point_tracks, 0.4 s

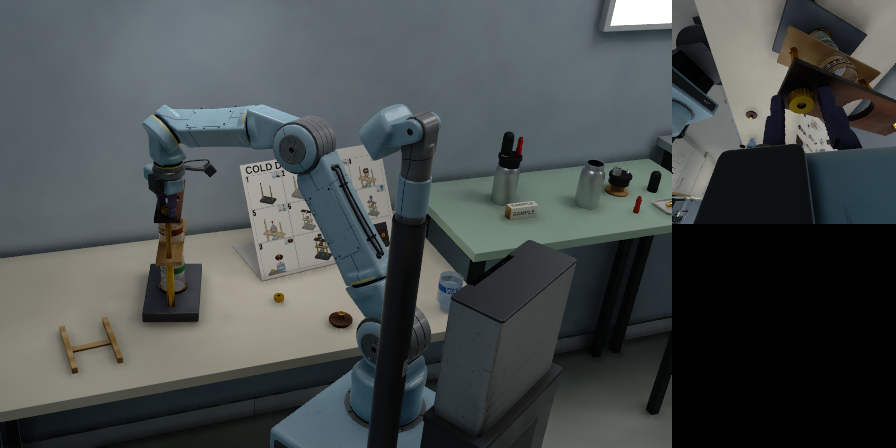R -362 -29 1787, -5 87 49, -65 -40 64, 34. Base. Camera 1159, 6 -87 -49
0: (167.4, 160.2, 1.728)
1: (176.4, 214.7, 1.770)
2: (163.7, 205.0, 1.804)
base: (0.000, 0.000, 0.000)

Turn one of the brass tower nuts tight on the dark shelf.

0: (168.9, 159.1, 1.733)
1: (175.1, 209.6, 1.789)
2: (167.5, 207.3, 1.796)
